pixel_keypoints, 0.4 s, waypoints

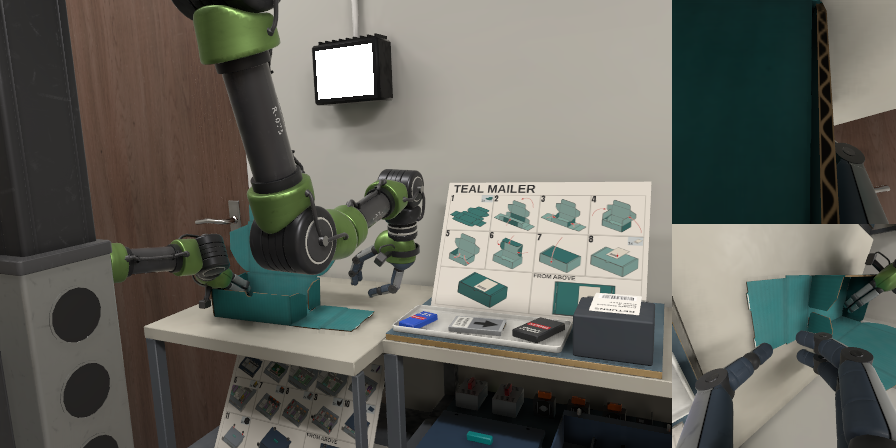R 65 130 1231, -51 69 51, -74 -65 15, 25, tips 0 -21 146, 12 21 147, -12 21 147. L -243 175 1430, 40 49 77, -88 -2 47, 5, tips 0 13 144, 12 -10 145, -12 -9 145. Base. Camera 418, -6 -99 -16

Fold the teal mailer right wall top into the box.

R559533499535598500522580499t500504499i500497500m500497500 L375578499400605499406606502t500493497i500505498m500504498 B500500500
